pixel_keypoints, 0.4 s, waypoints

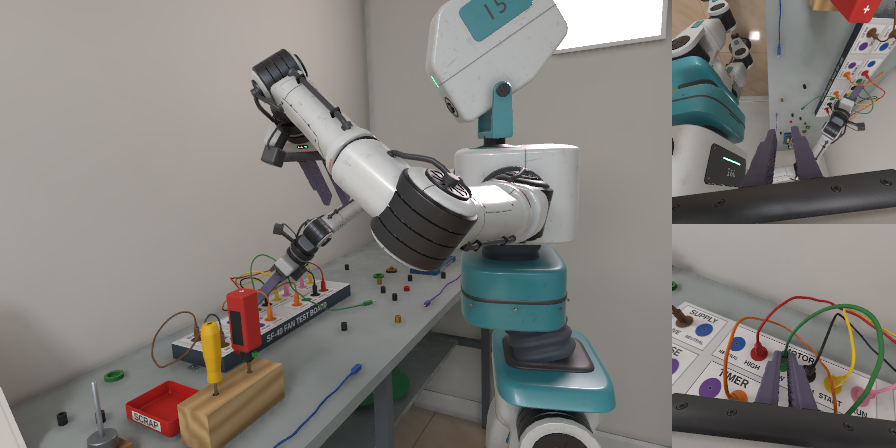R -212 204 1259, -64 70 31, 26 -18 95, 11. L -1 -49 821, 29 57 76, -93 -1 36, 24. Base. Camera 1324, -6 -98 -17

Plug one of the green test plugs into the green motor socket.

R449570501421616505425611497 L477388500487458500510457500 B500500500
